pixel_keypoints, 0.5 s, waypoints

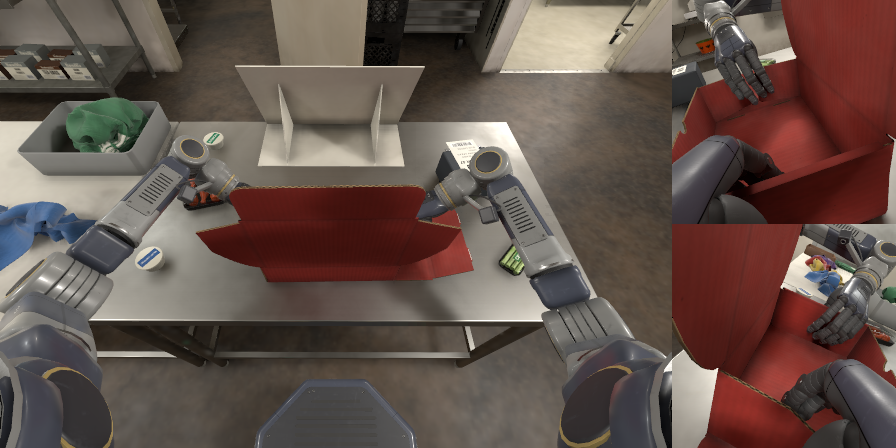R 133 47 650, -22 76 61, -98 -17 -14, 34, tips 15 23 124, 21 73 125, 4 72 126, -12 102 122, -28 103 103. L -145 35 667, 18 85 50, -98 15 10, 25, tips 18 -27 125, 21 -66 125, 4 -68 125, -13 -68 121, -27 -71 109. Base. Head 0 55. Camera 604, 0 -57 -82

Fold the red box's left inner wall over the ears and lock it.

R591417409578487449550479440t500494501i500504500m500505500r500495500l500498501 L420453518424528507447523508t498502500i500498500m500500500r500499500l501496499 B500501500
